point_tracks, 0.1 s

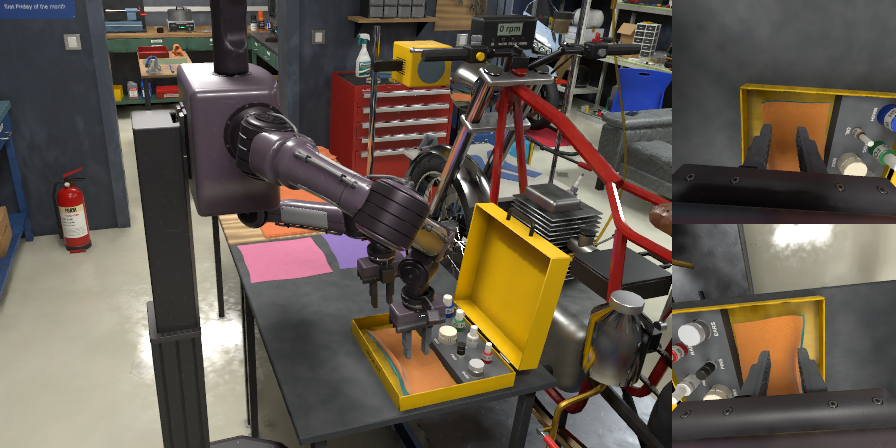R 175 275 1293, 4 90 44, -95 17 -26, 31. L 114 190 1470, 4 89 44, 95 -17 25, 28. Base. Camera 897, 2 -91 -42
0: (416.5, 303.0, 1.240)
1: (426.0, 346.6, 1.299)
2: (404.5, 351.8, 1.286)
10: (380.6, 257.6, 1.417)
11: (390.0, 297.7, 1.476)
12: (371.7, 301.7, 1.464)
base: (0.000, 0.000, 0.000)

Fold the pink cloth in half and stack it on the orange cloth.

0: (416.5, 302.8, 1.246)
1: (424.5, 346.5, 1.305)
2: (404.8, 351.1, 1.293)
10: (379.5, 256.0, 1.423)
11: (389.3, 296.1, 1.483)
12: (370.0, 300.1, 1.470)
